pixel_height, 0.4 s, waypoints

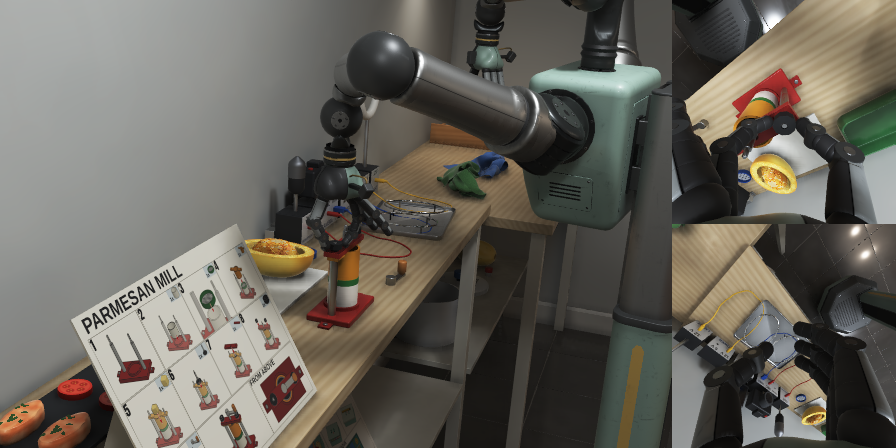R 394 377 2285, -1 100 0, 56 0 -83, 24, tips 0 -22 144, 23 20 146, 0 20 146, -23 19 146. L 26 532 1575, 1 100 -1, -86 0 -52, 26, tips 0 23 145, 23 -103 129, 0 -20 147, -23 -100 131. Base. Camera 697, 1 30 95, 100 -5 0

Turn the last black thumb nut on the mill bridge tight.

R480101321500500500501t500500500i500499500m500500500r500499500 L335239165500576500481t500479491i500506505m500531485r500502502 B500500500
